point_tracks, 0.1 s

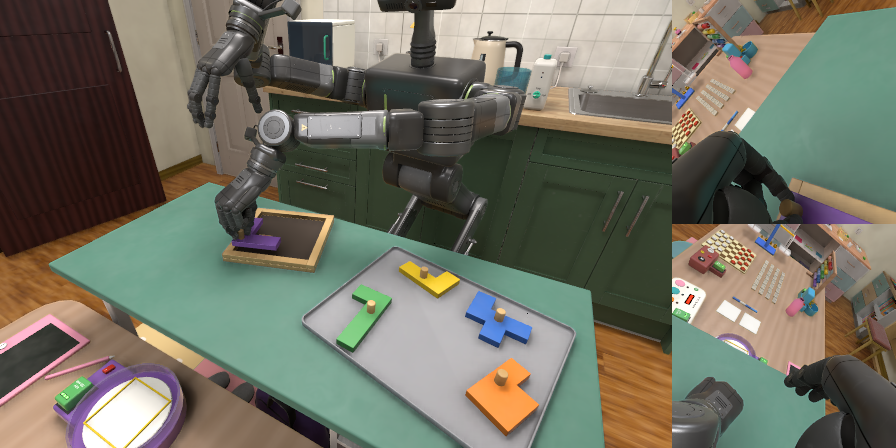R -193 -207 661, 0 84 54, -63 42 -65, 96, tips 15 -12 123, 21 106 124, 4 106 125, -13 107 122, -28 104 102. L -199 16 733, 0 85 53, 80 -32 51, 1, tips 15 -35 124, 16 -59 125, 6 -44 68, -10 -40 60, -20 -38 56. Camera 460, 0 -85 -53
0: (221.2, 41.0, 0.597)
1: (256.5, 106.4, 0.699)
2: (205.5, 119.6, 0.624)
3: (0.015, -0.012, 0.123)
4: (0.021, 0.106, 0.124)
5: (0.004, 0.106, 0.125)
6: (-0.013, 0.107, 0.122)
7: (-0.028, 0.104, 0.102)
10: (230.7, 177.8, 0.670)
11: (244.4, 229.0, 0.739)
12: (234.9, 232.3, 0.728)
13: (0.015, -0.035, 0.124)
14: (0.016, -0.059, 0.125)
15: (0.006, -0.044, 0.068)
16: (-0.010, -0.040, 0.060)
17: (-0.020, -0.038, 0.056)

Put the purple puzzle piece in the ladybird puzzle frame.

0: (221.2, 41.1, 0.597)
1: (256.4, 106.5, 0.699)
2: (205.5, 119.6, 0.624)
10: (231.1, 178.3, 0.668)
11: (244.7, 229.7, 0.737)
12: (235.5, 232.9, 0.726)
13: (0.016, -0.048, 0.120)
14: (0.018, -0.047, 0.121)
16: (-0.010, -0.040, 0.059)
17: (-0.019, -0.038, 0.057)
